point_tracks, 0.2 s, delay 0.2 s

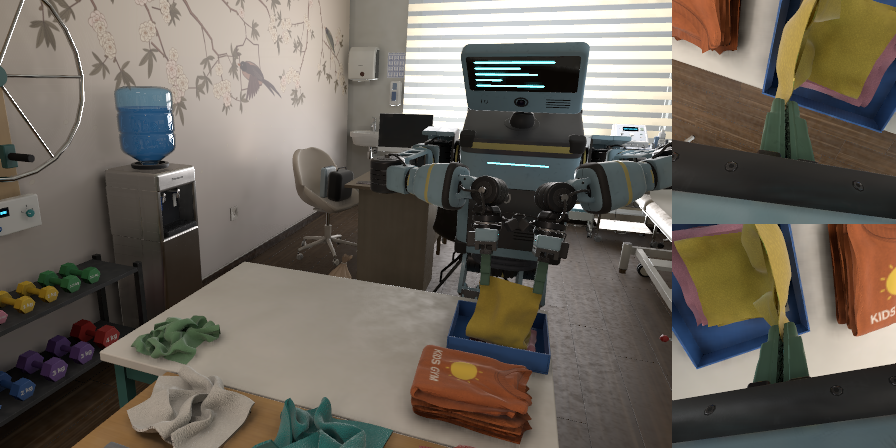R 351 131 1139, -4 100 2, -35 1 -94, 3. L 459 146 1098, -16 99 6, 32 -1 95, 2. Base. Camera 1420, 2 -96 -28
0: (486.5, 227.9, 1.136)
1: (484.4, 278.3, 1.150)
2: (483.8, 279.4, 1.129)
10: (546.9, 235.3, 1.091)
11: (536.8, 286.6, 1.109)
12: (537.5, 287.9, 1.088)
base: (0.000, 0.000, 0.000)

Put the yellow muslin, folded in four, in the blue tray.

0: (486.1, 231.8, 1.131)
1: (483.6, 282.4, 1.144)
2: (483.1, 283.5, 1.125)
10: (546.3, 239.4, 1.085)
11: (536.6, 291.1, 1.102)
12: (537.2, 292.4, 1.083)
